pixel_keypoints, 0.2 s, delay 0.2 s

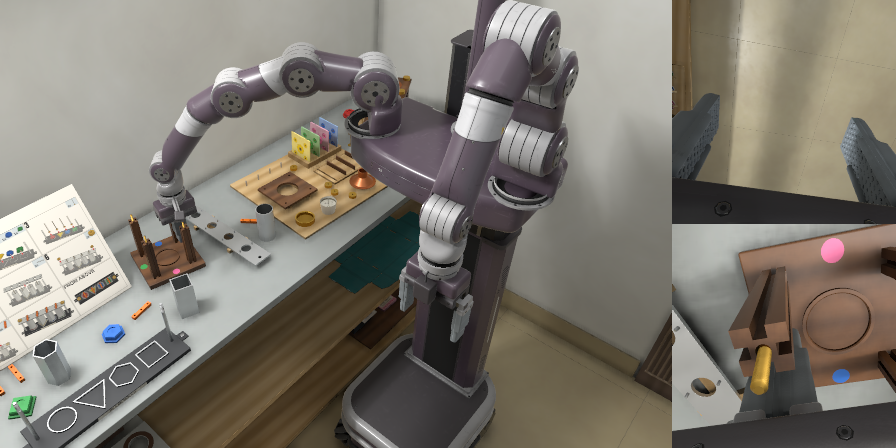R -412 31 1553, 2 76 65, -83 37 -42, 3. L 166 160 1004, 1 76 65, 75 42 -51, 94. Base. Camera 1108, -1 -76 -65

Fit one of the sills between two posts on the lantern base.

R341479515351528513346531516 L601563500 B500500500
